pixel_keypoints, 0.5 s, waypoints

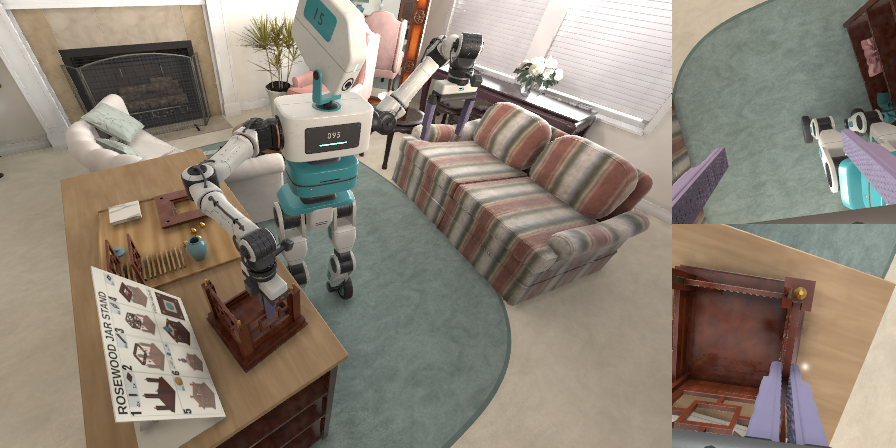R -182 237 846, -6 74 67, 69 51 -51, 7. L 351 -300 1034, -6 74 67, -93 20 -31, 128. Base. Camera 1716, 6 -74 -67

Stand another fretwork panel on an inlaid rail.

R427581484428615490436630482 L615309500 B500500500
